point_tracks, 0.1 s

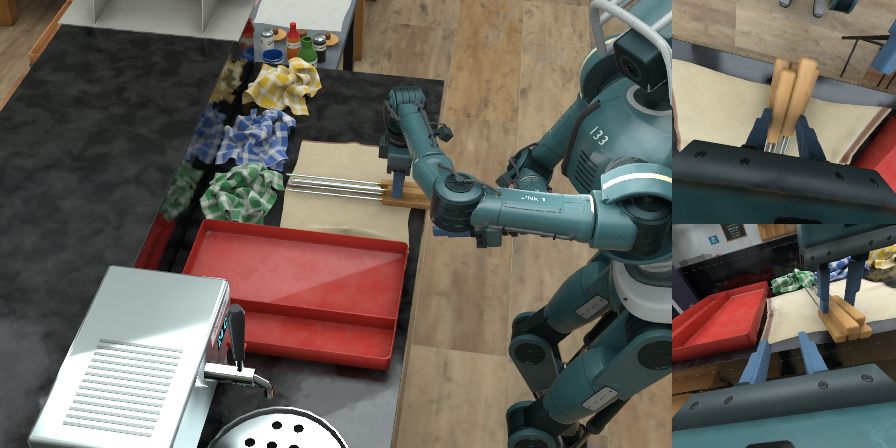R 206 -3 1974, -97 4 24, 15 -67 73, 40. L 129 -79 2063, -3 74 67, -16 66 -74, 34. Base. Camera 1359, 1 -74 -67
0: (500.2, 218.7, 1.944)
1: (437.8, 231.6, 1.952)
2: (440.2, 211.5, 1.996)
10: (401.9, 138.4, 1.982)
11: (396.1, 193.1, 2.043)
12: (399.0, 176.6, 2.083)
base: (0.000, 0.000, 0.000)

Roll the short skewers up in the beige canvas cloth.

0: (491.3, 222.7, 1.941)
1: (428.8, 235.6, 1.947)
2: (431.2, 215.4, 1.991)
10: (401.9, 138.2, 1.982)
11: (396.2, 192.3, 2.044)
12: (398.9, 177.1, 2.081)
